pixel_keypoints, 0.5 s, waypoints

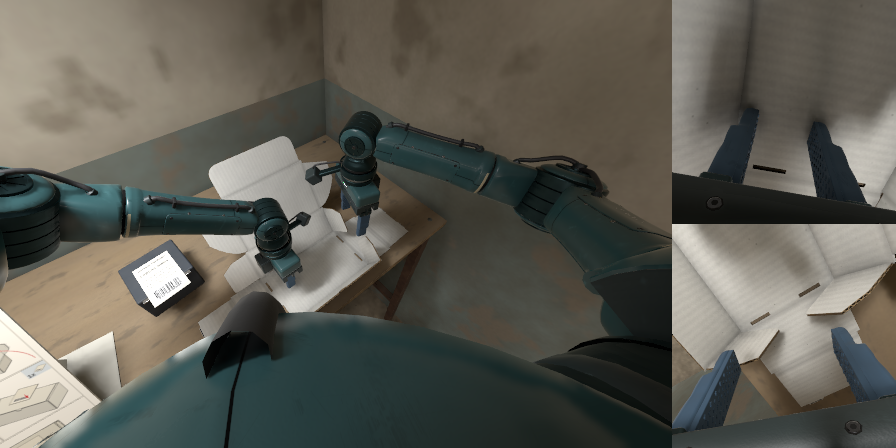R 39 -16 610, -1 63 78, -37 -72 58, 73. L -122 122 642, 0 62 78, 62 61 -49, 40. Base. Camera 591, 0 -63 -78

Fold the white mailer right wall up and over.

R537406540526496516535444545 L441539515456594511441565515 B500500500
